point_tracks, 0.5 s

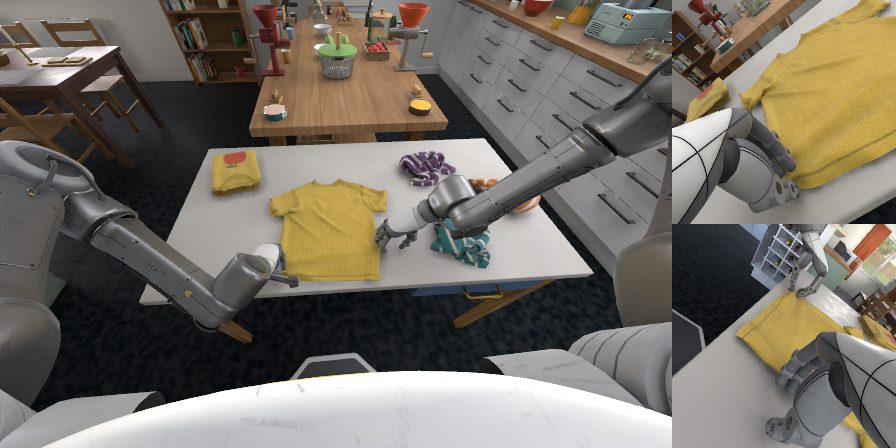R 176 70 687, 0 60 80, -100 3 -3, 38, tips 14 24 134, 25 78 136, 7 78 135, -11 78 132. L -161 136 641, 1 60 80, 8 79 -60, 11, tips 16 -37 135, 25 -64 135, 6 -64 135, -11 -64 131. Base. Camera 1413, 0 -60 -80
0: (402.0, 222.0, 0.591)
1: (401.8, 245.4, 0.687)
2: (383.1, 246.0, 0.686)
3: (0.014, 0.024, 0.134)
4: (0.025, 0.078, 0.136)
5: (0.007, 0.078, 0.135)
6: (-0.011, 0.078, 0.132)
10: (268.5, 249.2, 0.545)
11: (278.3, 275.7, 0.631)
12: (279.1, 265.7, 0.650)
13: (0.016, -0.037, 0.135)
14: (0.025, -0.064, 0.135)
15: (0.006, -0.064, 0.135)
16: (-0.011, -0.064, 0.131)
base: (0.000, 0.000, 0.000)

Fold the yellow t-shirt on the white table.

4: (0.025, 0.078, 0.135)
10: (268.1, 251.5, 0.541)
11: (277.8, 279.7, 0.624)
12: (278.9, 266.2, 0.649)
13: (0.015, -0.032, 0.134)
14: (0.025, -0.072, 0.135)
15: (0.006, -0.072, 0.134)
16: (-0.011, -0.070, 0.131)
